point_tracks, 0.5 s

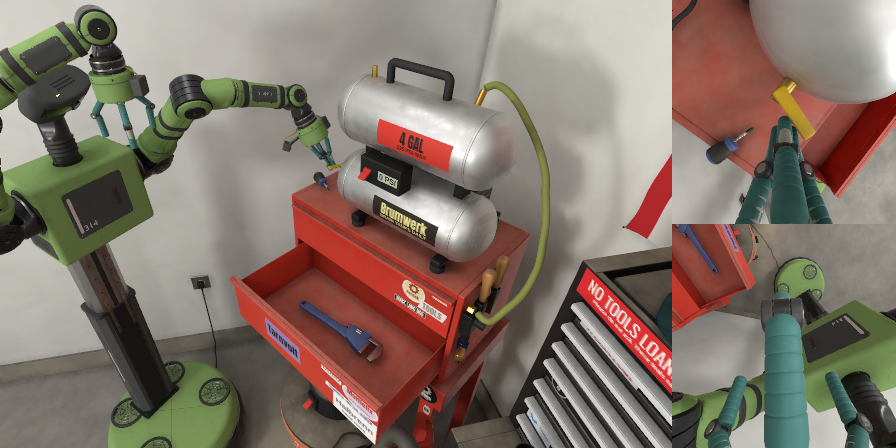R -452 -192 930, 0 79 61, -55 51 -66, 102. L -15 -178 1274, 46 77 45, 29 34 -89, 2. Camera 1113, 0 -80 -60
0: (113.4, 82.1, 0.857)
1: (153.9, 126.4, 0.971)
2: (105.8, 146.8, 0.890)
10: (310.8, 130.3, 1.220)
11: (331.2, 165.2, 1.264)
12: (329.1, 163.6, 1.284)

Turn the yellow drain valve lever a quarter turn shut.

0: (113.2, 82.2, 0.857)
1: (153.7, 126.5, 0.970)
2: (105.6, 147.0, 0.889)
10: (310.7, 132.1, 1.210)
11: (331.0, 167.3, 1.255)
12: (329.1, 165.8, 1.272)
